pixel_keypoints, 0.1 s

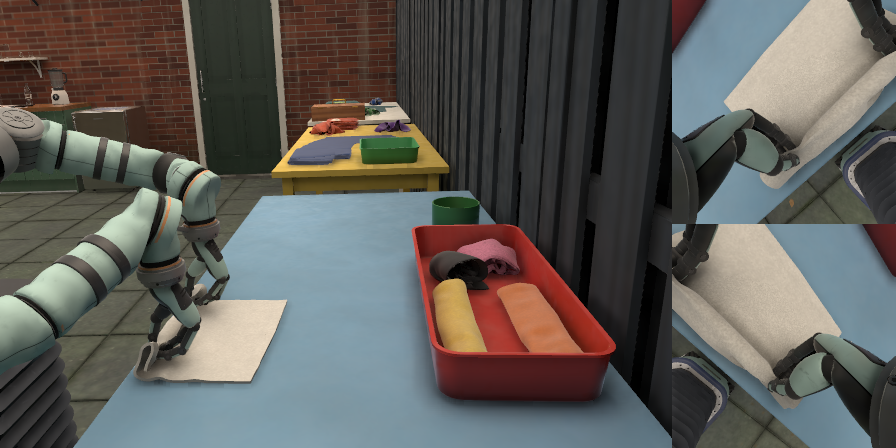R -261 184 800, -54 80 27, 84 52 12, 4, tips 12 28 105, 18 43 105, 3 45 105. L -253 134 961, -53 80 27, -84 -52 -12, 3, tips 13 -29 104, 18 -45 105, 3 -46 104. Base. Camera 425, -4 -96 -29

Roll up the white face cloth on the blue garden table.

R377601504326679501336691501t502514496i499493497m500497499 L402541503359608501367617501t501489497i499505498m500502499 B500500500
